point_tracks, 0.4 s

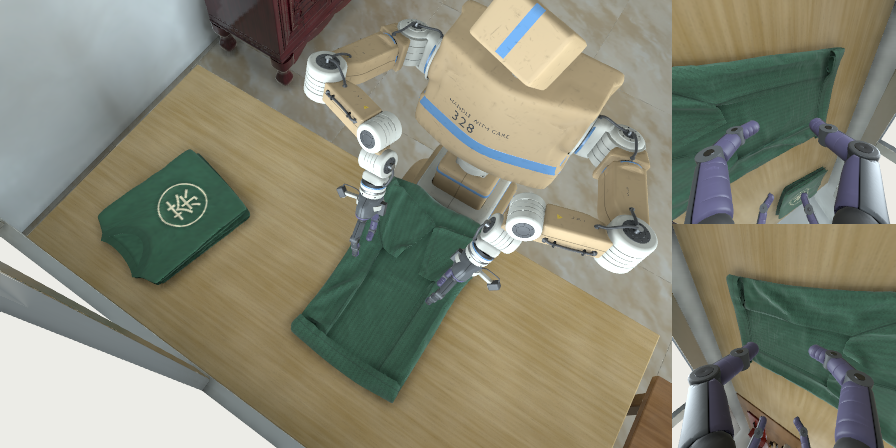R 67 48 1268, -11 81 57, 49 -45 74, 59, tips 0 -38 146, 0 37 146. L 241 159 1222, -45 59 66, -49 46 -74, 59, tips 0 38 146, 0 -37 147. Base. Camera 2117, 1 -39 -92
0: (369.2, 201.8, 1.200)
1: (354.7, 250.0, 1.239)
2: (368.9, 234.7, 1.298)
3: (0.000, -0.038, 0.146)
4: (0.000, 0.037, 0.146)
10: (466.9, 262.2, 1.142)
11: (429.8, 298.7, 1.192)
12: (441.0, 280.5, 1.251)
13: (0.000, 0.038, 0.146)
14: (0.000, -0.037, 0.147)
base: (0.000, 0.000, 0.000)

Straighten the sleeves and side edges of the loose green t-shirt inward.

0: (369.3, 201.8, 1.200)
1: (354.7, 250.0, 1.239)
2: (369.0, 234.7, 1.298)
10: (466.9, 262.2, 1.142)
11: (429.8, 298.8, 1.192)
12: (441.0, 280.4, 1.251)
14: (0.000, -0.038, 0.147)
base: (-0.110, 0.000, 0.000)
